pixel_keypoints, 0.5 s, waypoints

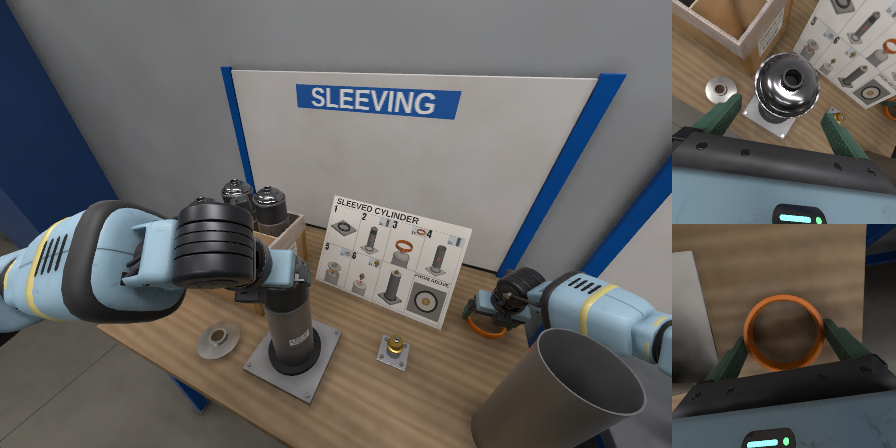R 432 277 700, 9 65 75, 95 18 -27, 101. L -111 99 432, 3 36 93, 100 1 -4, 110. Base. Camera 1370, 0 -82 -57

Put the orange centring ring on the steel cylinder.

R710540243654575285709593278 L412556483473578488400575489 B500500500
